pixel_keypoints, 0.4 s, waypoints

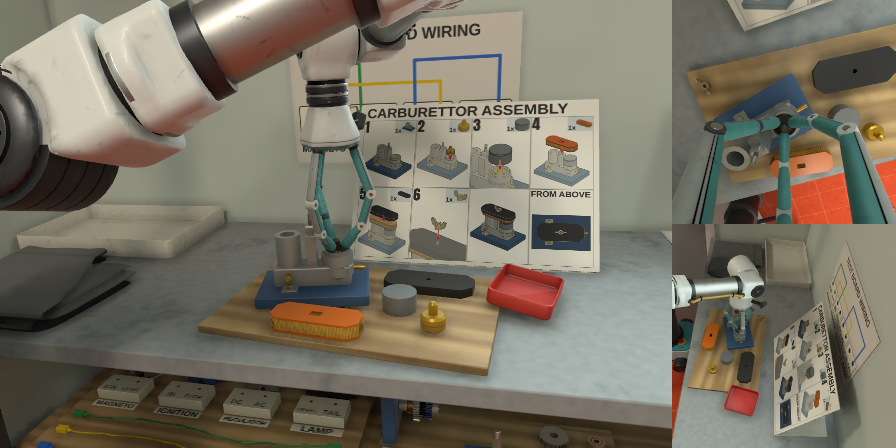R 0 25 817, 6 95 30, 46 25 -86, 13, tips 0 -13 199, 11 7 200, -12 7 199. Base. Camera 370, -6 -95 -31

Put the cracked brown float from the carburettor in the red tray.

R495407500496521493502527507t500506499i492496498m506496498 B500500500
